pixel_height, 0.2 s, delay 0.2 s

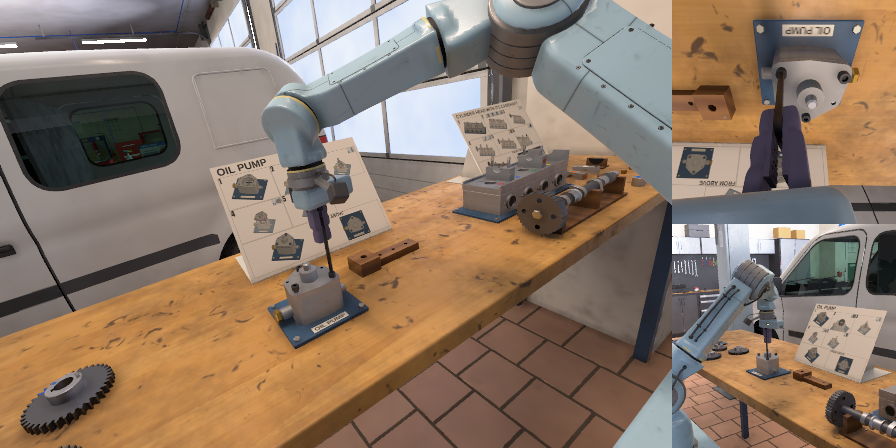R -58 197 491, 3 100 -3, -73 0 -68, 5. Base. Camera 351, -6 35 94, 99 16 0

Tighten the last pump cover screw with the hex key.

R320233155499528501495 B500500500
